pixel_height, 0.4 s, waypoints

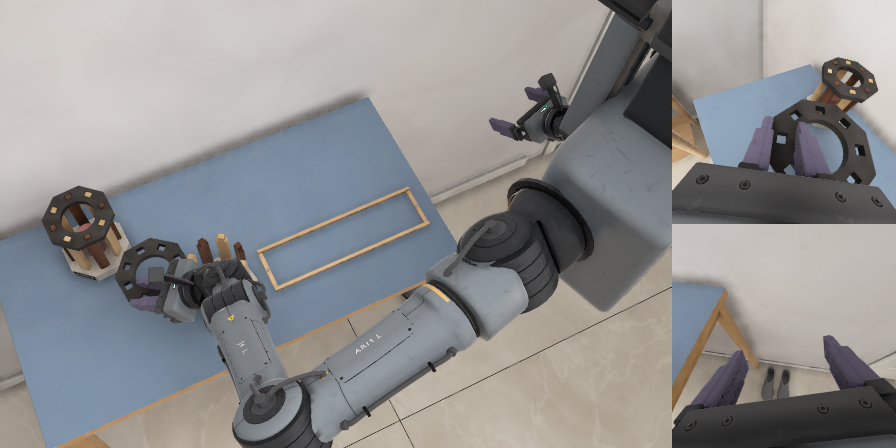R 396 1366 950, -44 62 65, 75 -15 65, 94. L -310 1287 501, -79 59 16, 20 0 98, 28. Base. Camera 1493, 2 90 45, 100 -2 0

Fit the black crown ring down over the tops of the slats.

R513108127 L197273219500492500472 B500500500
